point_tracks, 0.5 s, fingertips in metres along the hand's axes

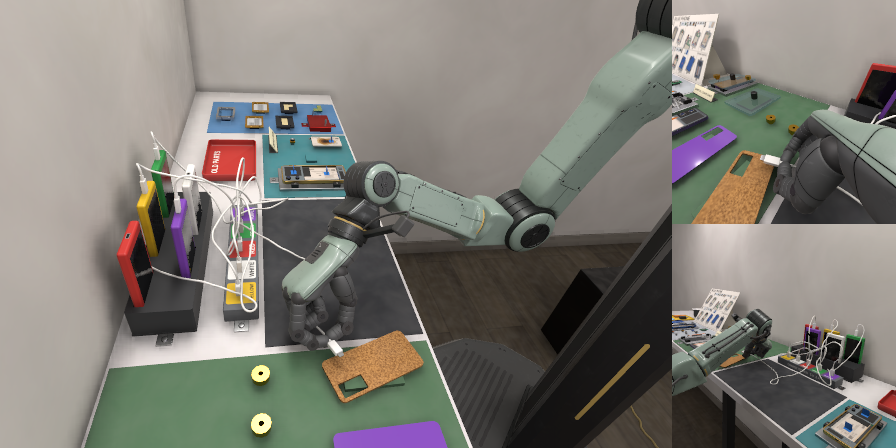R -15 185 594, 14 98 17, -90 20 -39, 0, tips 23 47 128, 25 61 130, 8 54 76, -14 51 68. Base. Camera 532, 9 -79 -61
0: (313.5, 269.3, 0.574)
1: (331.2, 342.4, 0.598)
2: (319.2, 346.6, 0.590)
3 thumb: (0.023, 0.047, 0.128)
4 index: (0.025, 0.061, 0.130)
5 middle: (0.008, 0.054, 0.076)
6 ring: (-0.014, 0.051, 0.068)
base: (0.000, 0.000, 0.000)

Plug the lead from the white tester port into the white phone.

0: (321.5, 196.0, 0.564)
1: (324.2, 271.3, 0.603)
2: (313.3, 273.9, 0.592)
3 thumb: (0.024, 0.056, 0.124)
4 index: (0.028, 0.053, 0.125)
5 middle: (0.008, 0.055, 0.076)
